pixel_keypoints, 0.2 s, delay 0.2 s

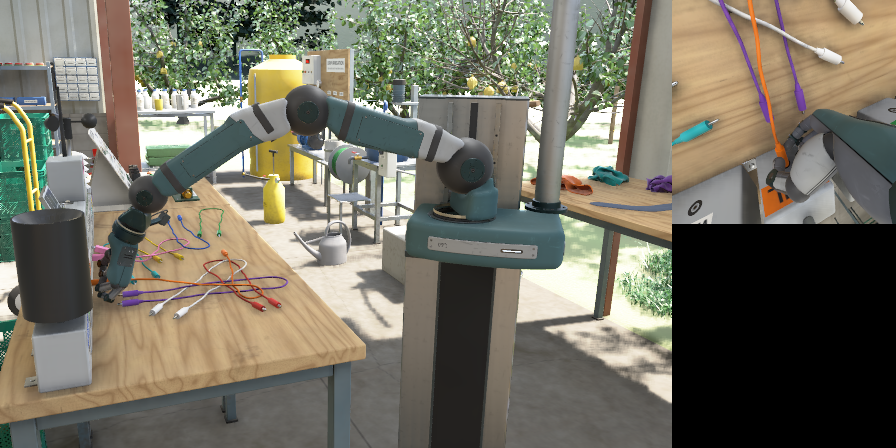R -505 123 1261, -78 37 51, 18 91 -38, 7, tips 20 32 106, 17 65 108, 7 45 63. Base. Camera 482, 1 -97 -25

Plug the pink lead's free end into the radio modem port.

R312546467273566465274589463t498497500i500500499m500499511 B500500500
